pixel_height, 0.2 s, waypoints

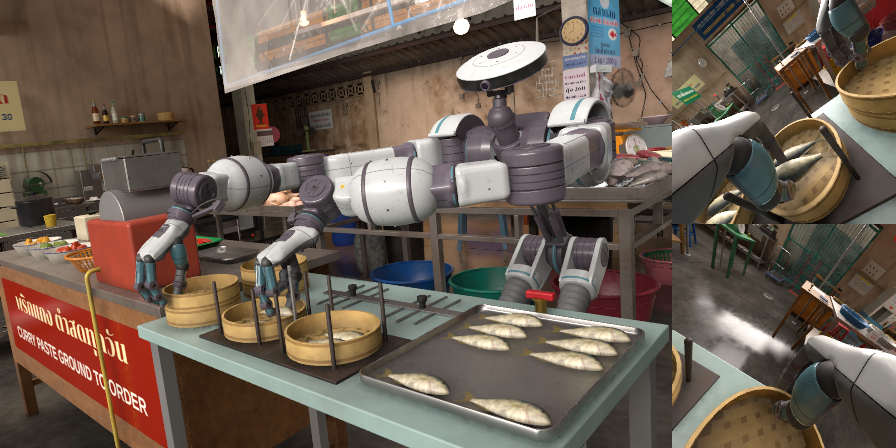R -410 302 1168, 1 100 0, -71 1 -71, 19, tips 21 38 153, 29 77 154, 6 77 155. L -152 328 1081, -5 98 -17, 69 16 71, 16, tips 21 -33 153, 23 -83 155, 9 -55 79. Base. Camera 379, -2 15 99, 99 11 0

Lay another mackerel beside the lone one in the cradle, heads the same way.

R168298069500500500499t500500500i501500500m500499499 L280307047500500500485t501490498i502511498m500500500 B500500500
